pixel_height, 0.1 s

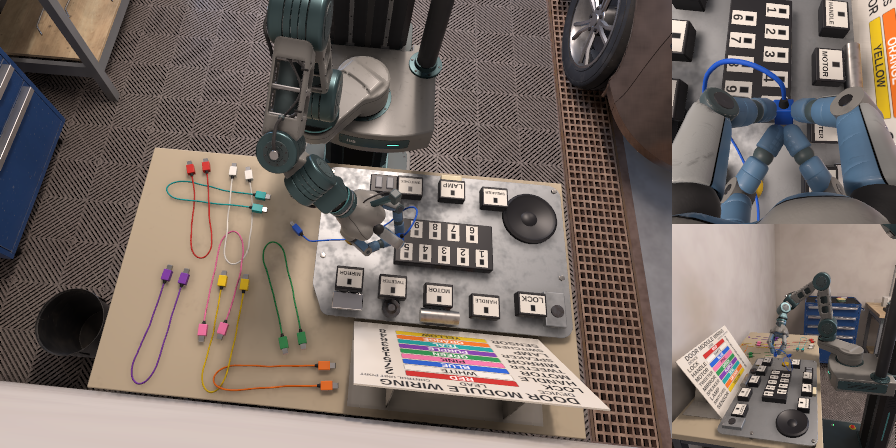R 128 929 348, 64 76 -13, -59 38 -71, 12, tips 0 -22 157, 22 0 156, 0 9 150, -10 0 151. Base. Camera 1074, 1 93 38, 100 -1 0

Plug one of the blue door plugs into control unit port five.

R393242119510503496488t500516493i473501483m500488492r512500492 B500500500
